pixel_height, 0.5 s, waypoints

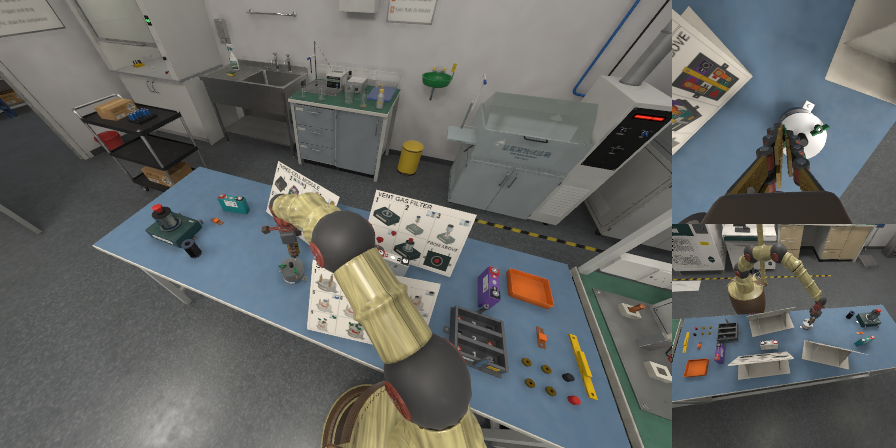R -175 795 539, 1 100 0, 16 0 -99, 3. Base. Camera 921, 0 75 66, 100 0 0

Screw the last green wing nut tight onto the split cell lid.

R293253120500500500497 B500499500
